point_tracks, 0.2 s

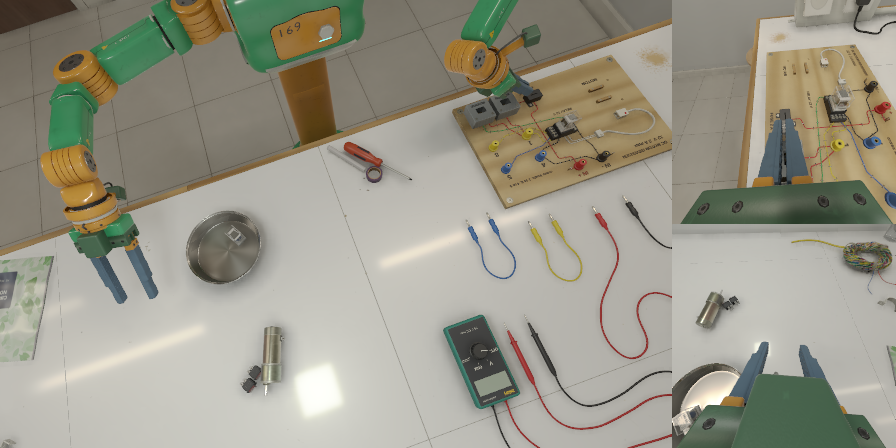R -339 117 646, 17 87 46, -99 16 5, 44. L 388 -280 784, 76 -1 66, 32 88 -36, 4. Camera 724, -9 -34 -94
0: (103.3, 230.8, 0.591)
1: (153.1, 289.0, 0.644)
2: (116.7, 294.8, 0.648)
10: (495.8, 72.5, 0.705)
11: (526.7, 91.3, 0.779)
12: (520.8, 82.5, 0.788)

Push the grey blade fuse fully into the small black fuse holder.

0: (103.3, 230.8, 0.591)
1: (153.2, 289.1, 0.644)
2: (116.7, 294.9, 0.648)
10: (495.7, 73.1, 0.706)
11: (526.0, 91.1, 0.781)
12: (521.1, 83.7, 0.788)
